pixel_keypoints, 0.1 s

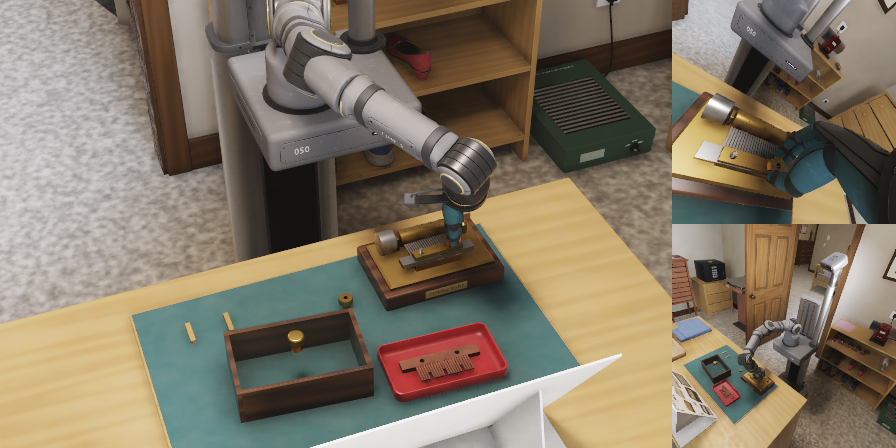R 181 20 1713, 2 84 55, 10 -55 83, 14, tips 13 27 104, 20 54 105, 5 54 104. Base. Camera 1221, -3 -76 -65

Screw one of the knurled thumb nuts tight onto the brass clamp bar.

R622418500614522504617512497t501522491i498488496m499489495 B500500500
